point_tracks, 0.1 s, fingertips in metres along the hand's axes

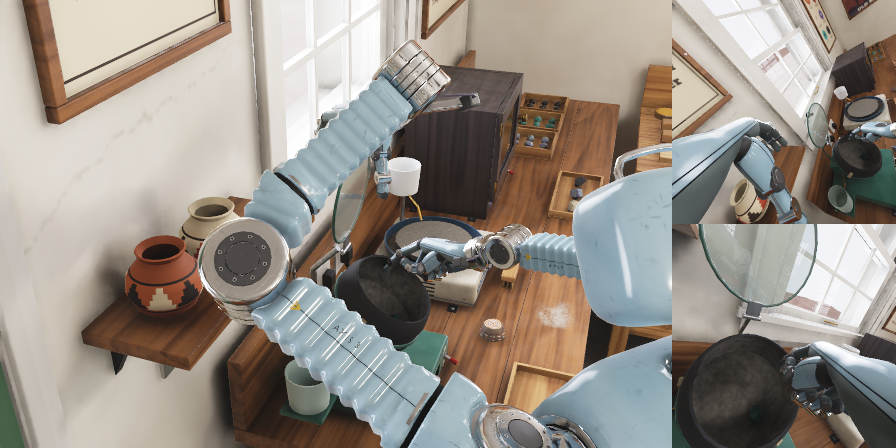R 158 122 1534, -34 87 35, -50 -48 72, 0, tips 34 119 86, 33 161 130, 6 63 69, -9 58 63, -22 58 57. L 37 -78 1090, 1 87 49, 41 44 -80, 108, tips 16 -23 126, 25 -155 127, 6 -155 127, -11 -156 122, -28 -156 103. Camera 1091, -1 -87 -49
0: (435.6, 231.9, 1.491)
1: (415.7, 285.9, 1.527)
2: (410.0, 280.6, 1.541)
3 thumb: (0.034, 0.119, 0.086)
4 index: (0.033, 0.161, 0.130)
5 middle: (0.006, 0.063, 0.069)
6 ring: (-0.009, 0.058, 0.063)
7 little: (-0.022, 0.058, 0.057)
10: (361.2, 88.6, 1.031)
11: (381.0, 186.4, 1.039)
12: (342.0, 152.4, 1.141)
13 thumb: (0.016, -0.023, 0.126)
14 index: (0.025, -0.155, 0.127)
15 middle: (0.006, -0.155, 0.127)
16 ring: (-0.011, -0.156, 0.122)
17 little: (-0.028, -0.156, 0.103)

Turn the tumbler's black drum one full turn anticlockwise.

0: (421.1, 227.4, 1.478)
1: (401.2, 282.0, 1.513)
2: (395.8, 276.7, 1.527)
3 thumb: (0.034, 0.119, 0.085)
4 index: (0.029, 0.170, 0.125)
7 little: (-0.021, 0.058, 0.056)
10: (360.7, 88.6, 1.034)
11: (380.6, 186.1, 1.041)
12: (341.6, 152.3, 1.143)
